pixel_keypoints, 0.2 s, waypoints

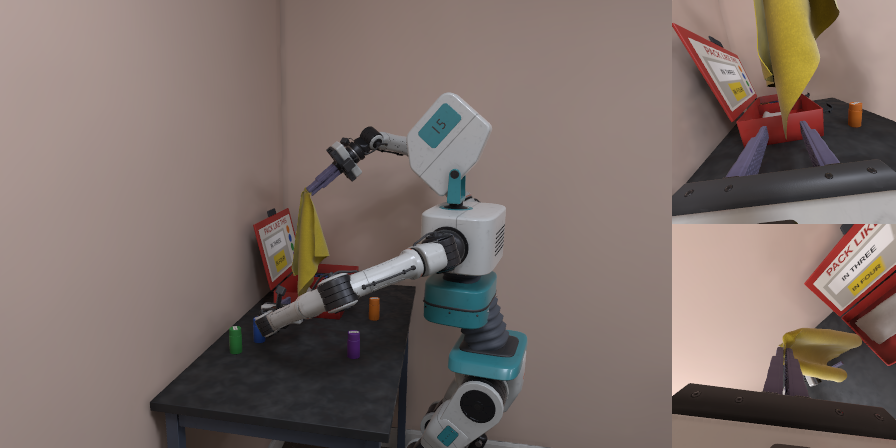R -79 -111 1586, -75 66 -3, 54 65 53, 4. L -127 262 1634, 25 -8 96, 97 5 -25, 59. Base. Camera 669, 0 -98 -19

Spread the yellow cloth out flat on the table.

R503412500474446502476450498 L451625511473614511453611510 B500500500
